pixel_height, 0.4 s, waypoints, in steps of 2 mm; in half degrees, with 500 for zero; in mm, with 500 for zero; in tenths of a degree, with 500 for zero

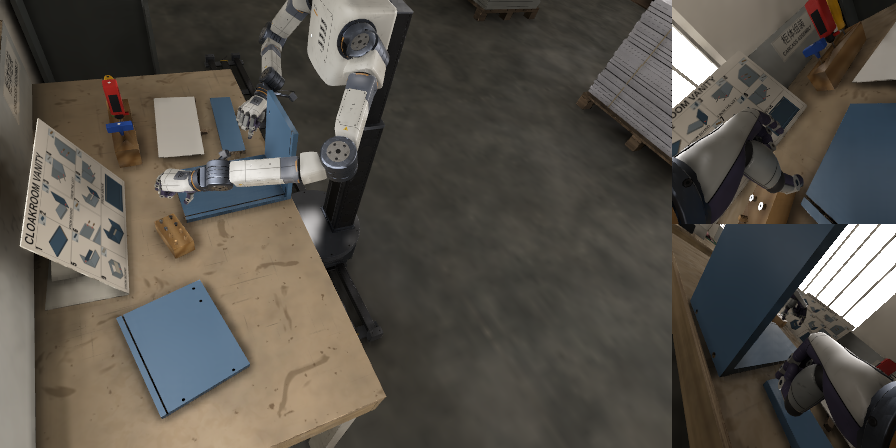R -151 973 1178, -18 88 -44, -34 -47 -82, 0, tips 21 44 80, 17 47 124, 6 44 75, -10 41 66, -23 39 60. L -333 954 843, -31 95 8, 93 32 -19, 49, tips 15 -3 124, 15 -91 125, 6 -44 74, -10 -40 66, -22 -39 60. Base. Camera 1888, 13 76 63, 99 -16 0

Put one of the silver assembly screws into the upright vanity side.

Rt501501500i500501501m500499500r500500501l500500500 L169209462497475479474t501482483i502520483m500500499r500500500l500501500 B500500500
